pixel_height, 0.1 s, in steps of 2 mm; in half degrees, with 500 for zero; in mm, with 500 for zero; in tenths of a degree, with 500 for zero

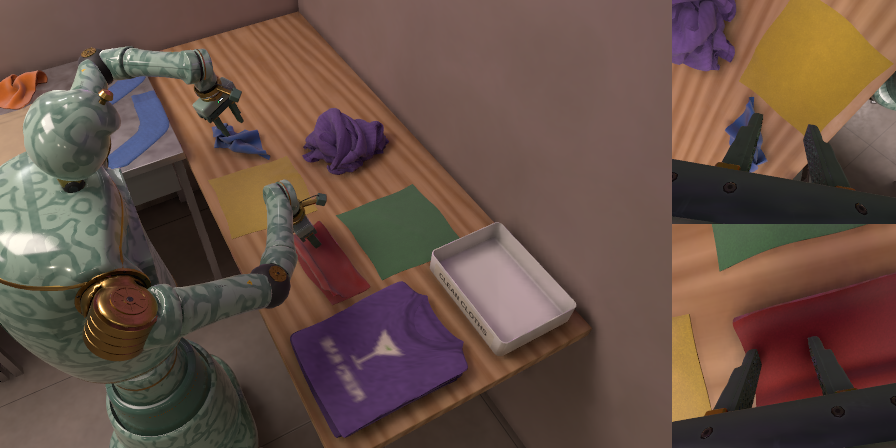R -106 1167 939, 31 94 16, 46 -1 -89, 50. L -311 931 1139, 23 97 13, -64 25 -72, 44. Base. Camera 1984, -3 77 64, 100 3 0

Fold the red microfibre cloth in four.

R311236407500500500500 L231124527 B500500500
